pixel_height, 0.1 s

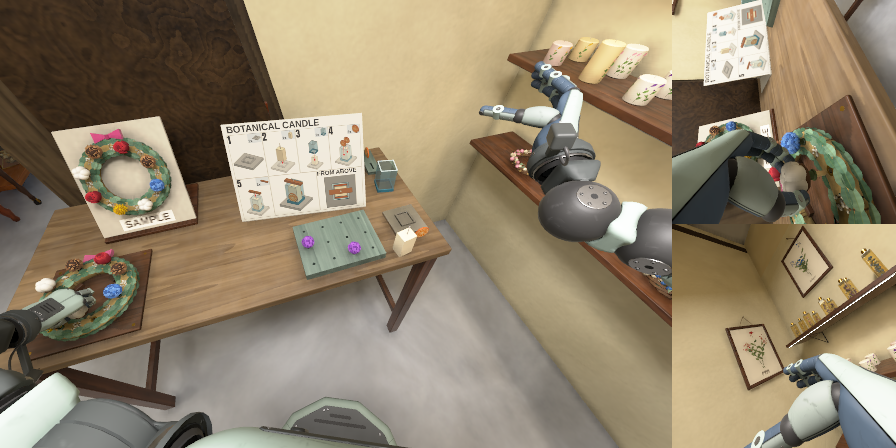R 262 176 397, -50 0 87, 80 -39 46, 81, tips 13 -10 103, 18 89 104, 3 90 105, -11 90 102. L -578 577 223, -47 84 27, -49 0 -87, 29, tips 12 -18 104, 20 -59 105, 5 -60 105, -8 -36 47. Base. Camera 674, 0 77 63, 100 0 0

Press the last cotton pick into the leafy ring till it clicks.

R513090498500500500500 L078311090500500500485t501483496i499509498m500508498r500500500 B500500500
